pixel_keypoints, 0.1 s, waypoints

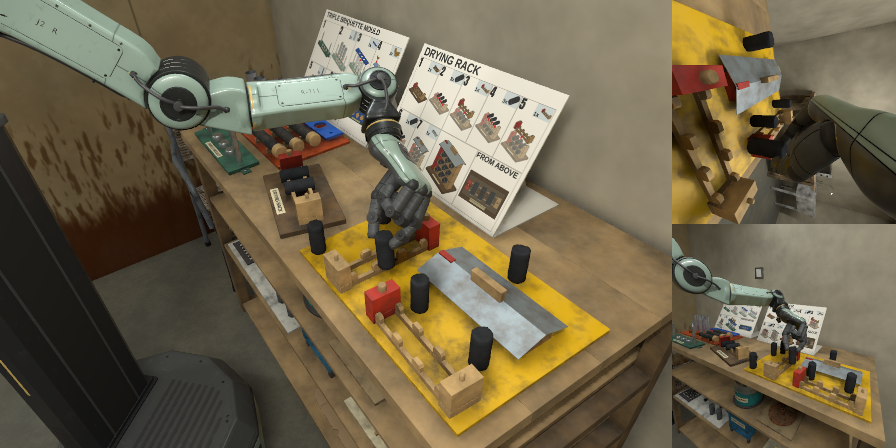R 85 17 836, -39 92 6, 72 34 -60, 13, tips 20 34 148, 21 79 150, 8 54 76, -14 51 68. Base. Camera 656, -9 -79 -61

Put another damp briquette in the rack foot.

R576404501542495493551502503t501513497i501487496m500500501r500500500 B500500501
